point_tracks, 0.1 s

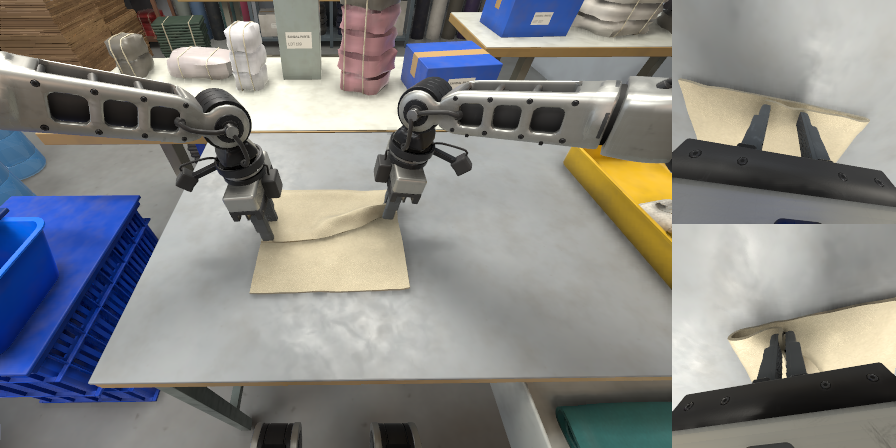R 101 -27 554, -11 66 74, -1 75 -66, 7. L -122 1 526, 12 65 75, 1 -75 66, 36. Base. Head 0 49. Camera 1161, 0 -66 -75
0: (406.0, 157.3, 0.464)
1: (386.8, 204.2, 0.562)
2: (388.3, 214.2, 0.545)
10: (244.8, 172.1, 0.436)
11: (270.4, 212.6, 0.544)
12: (265.4, 235.8, 0.508)
base: (0.000, 0.000, 0.000)
head: (0.000, 0.850)

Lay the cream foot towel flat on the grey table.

0: (405.8, 157.7, 0.465)
1: (386.7, 204.5, 0.563)
2: (388.2, 214.7, 0.545)
10: (245.0, 172.8, 0.437)
11: (270.7, 212.5, 0.546)
12: (265.4, 237.0, 0.508)
head: (0.000, 0.848)
